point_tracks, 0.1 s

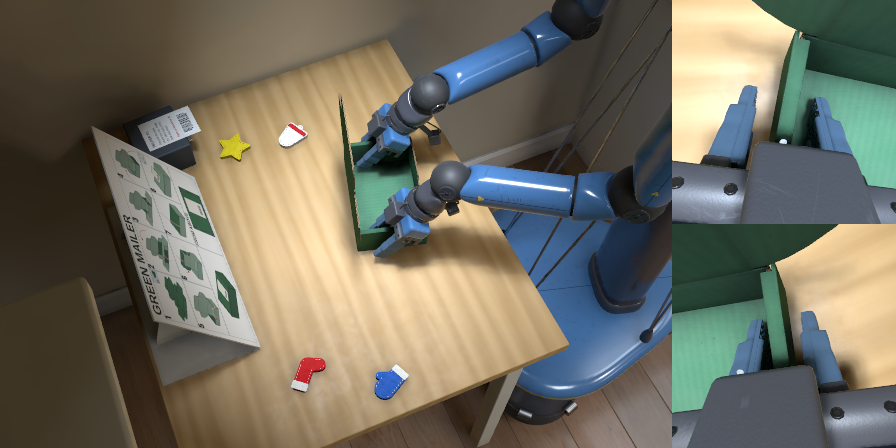R 59 -145 1757, -55 48 68, -12 -85 50, 29. L 88 33 1651, -54 49 68, -14 -85 50, 44. Base. Camera 1468, -3 -51 -86
0: (396.8, 122.7, 1.675)
1: (364.4, 164.2, 1.745)
2: (361.1, 145.3, 1.769)
10: (415.4, 209.0, 1.569)
11: (376.3, 225.6, 1.668)
12: (381.8, 253.5, 1.635)
base: (0.000, 0.000, 0.000)

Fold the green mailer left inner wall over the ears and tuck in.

0: (397.6, 116.5, 1.658)
1: (364.9, 161.5, 1.723)
2: (360.5, 136.8, 1.755)
10: (416.8, 203.6, 1.549)
11: (374.6, 212.3, 1.656)
12: (384.2, 258.0, 1.604)
